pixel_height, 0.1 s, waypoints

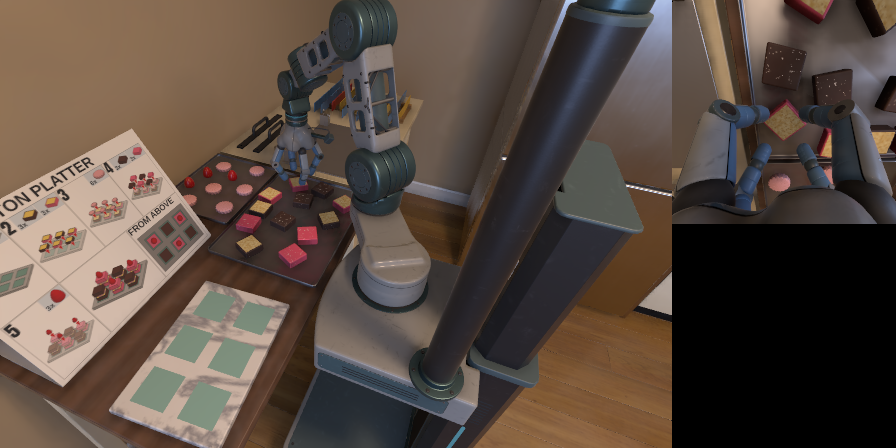R -85 591 905, 0 100 0, -92 0 -39, 59, tips 0 -39 157, 39 0 158, 0 39 158, -39 0 158. Base. Camera 645, 3 66 75, 100 -5 0

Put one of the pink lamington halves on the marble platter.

R297175041500500500501t500499500i500500500m500500500r500500500 B500500500
